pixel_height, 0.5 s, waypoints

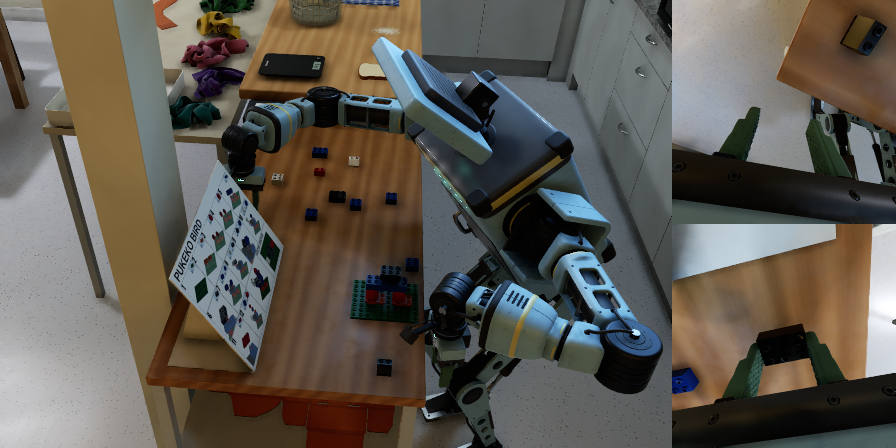R -229 1104 1457, -1 100 1, -100 -1 8, 46. L 230 1092 897, 0 100 0, -11 0 99, 52. Base. Camera 1164, 1 62 78, 100 -1 0

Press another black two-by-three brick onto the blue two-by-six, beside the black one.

R301219101499488500490 L440369072 B500500500
